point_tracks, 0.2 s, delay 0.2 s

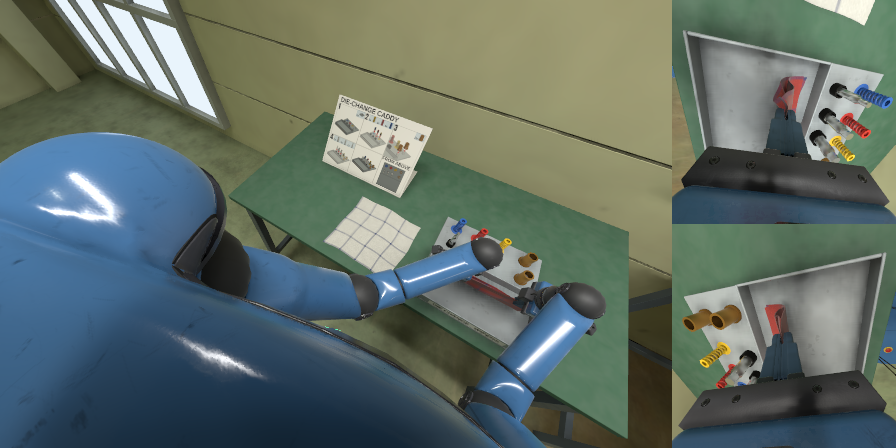R 553 236 721, 15 33 93, -52 83 -21, 3. L 385 143 780, 15 33 93, 53 -83 20, 3. Base. Camera 839, 0 -54 -84
0: (546.4, 300.7, 0.609)
1: (521.0, 298.3, 0.724)
2: (518.2, 305.2, 0.719)
10: (467.4, 260.5, 0.668)
11: (455.4, 264.2, 0.782)
12: (452.4, 270.2, 0.778)
base: (0.000, 0.000, 0.000)

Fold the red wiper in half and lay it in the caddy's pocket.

0: (529.7, 318.8, 0.635)
1: (506.0, 317.9, 0.746)
2: (503.9, 323.8, 0.740)
10: (455.1, 279.0, 0.693)
11: (443.4, 283.3, 0.805)
12: (441.0, 288.5, 0.800)
